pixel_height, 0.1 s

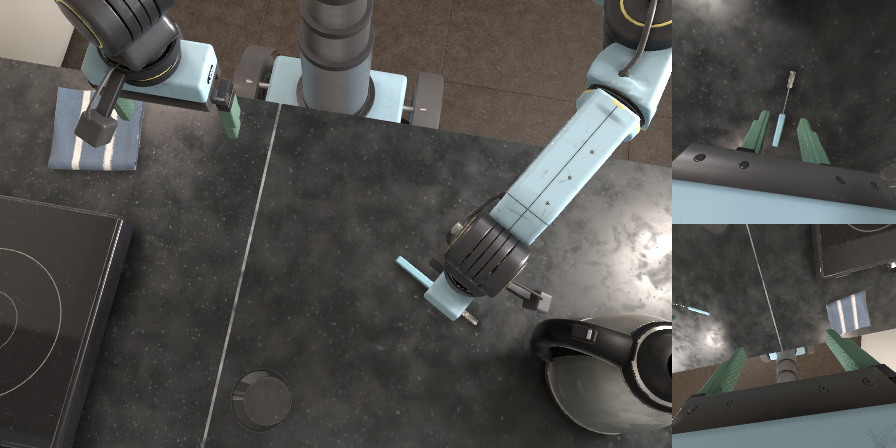R -169 615 305, 0 100 0, -98 0 18, 110. L 164 849 160, 0 100 1, -65 1 -76, 40. Camera 916, 0 96 29, 100 0 0

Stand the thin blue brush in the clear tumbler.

R177116301 L450288062500500500500
